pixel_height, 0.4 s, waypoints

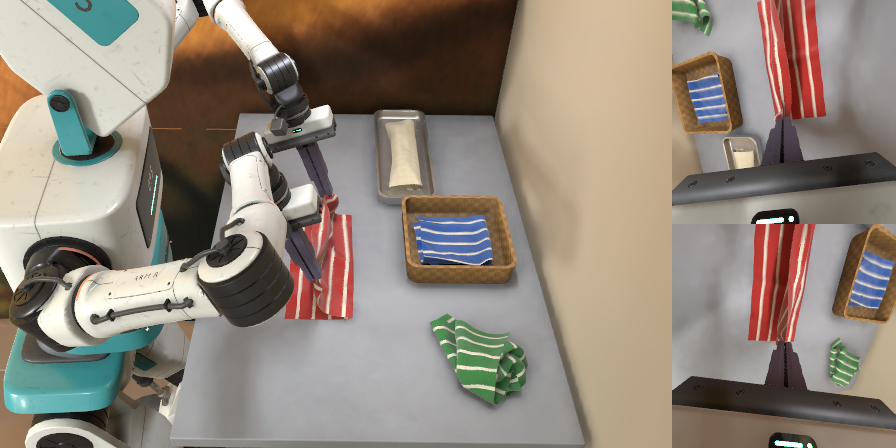R -39 834 768, 35 93 -3, 93 -35 0, 2. L -21 852 1010, 32 94 -14, -94 33 0, 2. Base. Camera 938, 0 68 73, 100 0 0

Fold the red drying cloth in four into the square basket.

R300279082501499493499 L316195068500500498501 B500500500
